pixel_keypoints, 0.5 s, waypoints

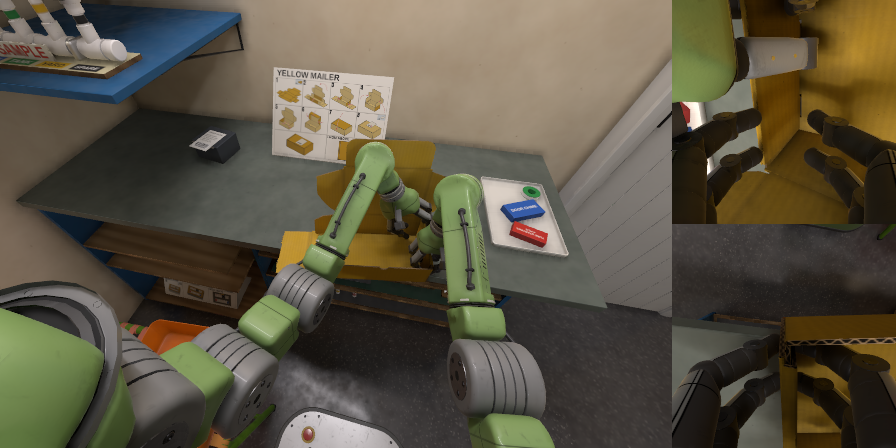R 236 107 726, 1 64 76, -100 -4 4, 4, tips 19 -7 146, 18 13 145, -18 13 145, -18 -7 146. L 211 9 746, 52 55 66, -85 24 47, 36, tips 18 26 147, 18 -26 146, -18 -26 146, -18 26 147. Base. Head 14 50. Camera 1460, 0 -64 -77

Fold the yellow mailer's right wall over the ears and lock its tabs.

R603517501593559501586559501t500511494i500488495m500487494r500519490 L557457483566502481580497494t500500500i500520496m500500500r500500500 B500500500 E499500
